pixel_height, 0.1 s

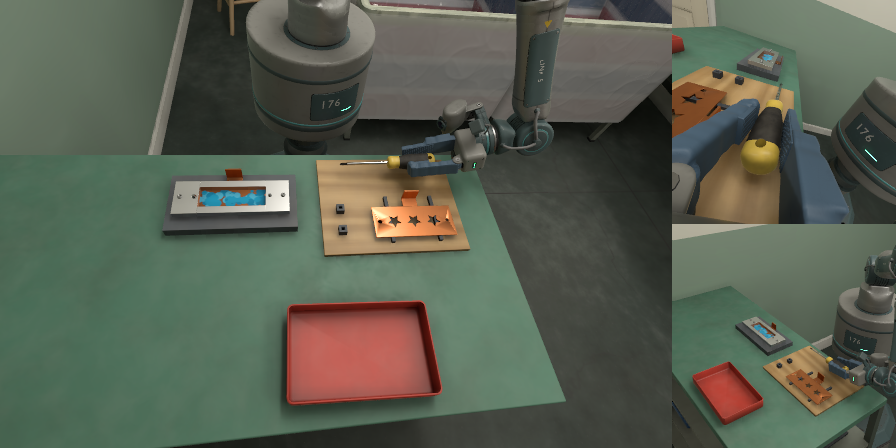R 215 542 518, -95 29 -7, -8 0 100, 31. Base. Camera 604, 9 85 52, 99 -11 0

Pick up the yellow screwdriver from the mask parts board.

R408146104499511485469 B500500500
